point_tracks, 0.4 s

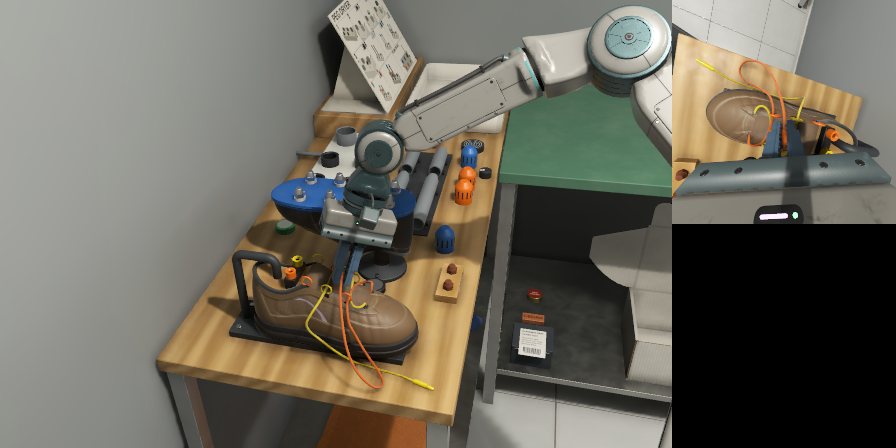R 11 84 1035, -24 89 39, -97 -18 -19, 7. Camera 786, -6 -83 -55
0: (360.7, 208.6, 0.988)
1: (349.6, 276.5, 1.038)
2: (333.4, 273.8, 1.032)

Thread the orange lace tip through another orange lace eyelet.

0: (360.1, 208.9, 0.993)
1: (347.3, 276.2, 1.042)
2: (335.4, 274.3, 1.038)
